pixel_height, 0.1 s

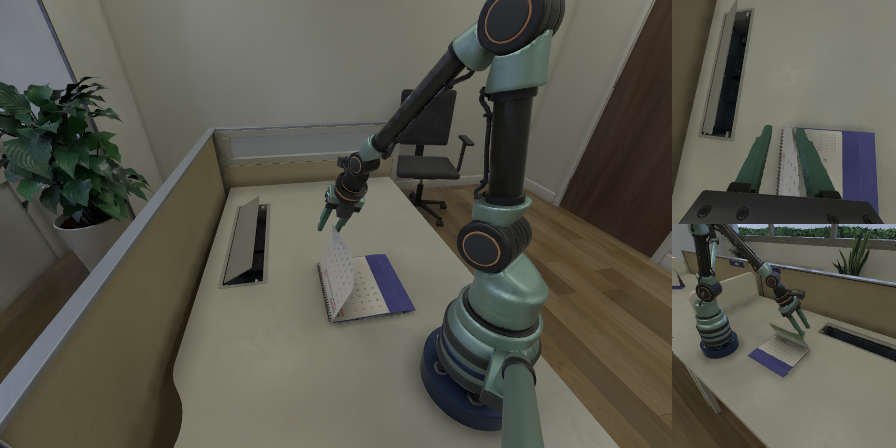R -17 397 616, -31 88 37, 95 26 18, 34. Camera 528, 0 53 85, 100 0 0

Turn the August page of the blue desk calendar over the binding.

R314228134494498499500
